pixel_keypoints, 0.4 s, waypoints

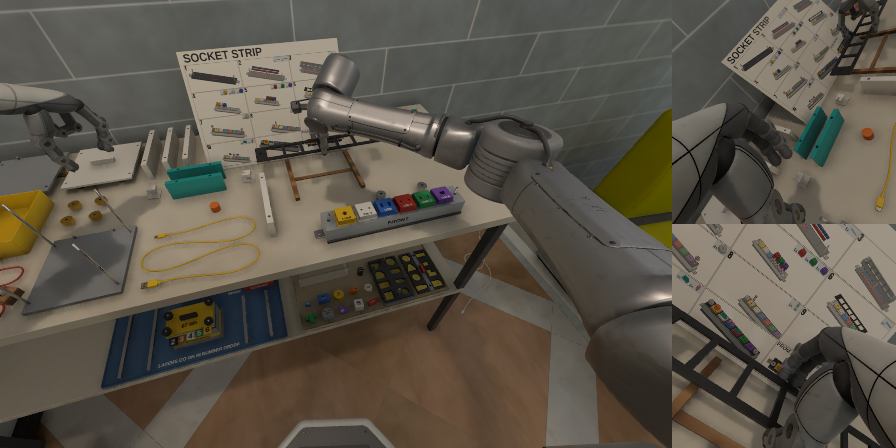R -45 -221 775, 0 66 76, -28 -73 63, 53, tips 13 16 134, 25 85 135, 7 85 135, -11 44 64. L -465 -132 532, 0 66 75, -31 72 -63, 51, tips 13 -17 134, 25 -84 136, 7 -85 136, -11 -43 71. Base. Camera 1367, 0 -66 -75

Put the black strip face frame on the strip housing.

R497310416500389430494371422t501522496i499489498m499489497r500502496 L204298502236413498271378505t500501500i500500500m500500500r500500499 B500500500
